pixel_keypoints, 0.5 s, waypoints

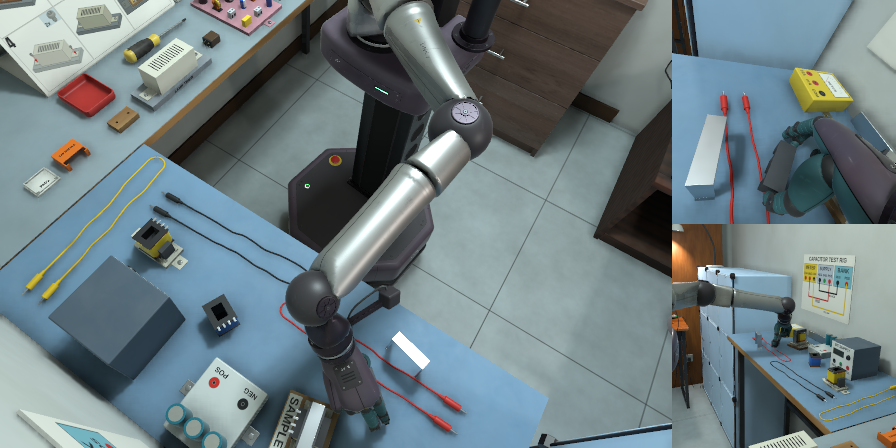R 55 276 782, 17 41 90, 33 84 -44, 70, tips 15 10 124, 23 102 125, 6 87 125, -10 40 66, -21 39 59. Camera 839, 6 -48 -87

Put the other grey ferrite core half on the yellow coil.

R522731492525714487539772500t501523497i500487502m500485498r500500495l501501496
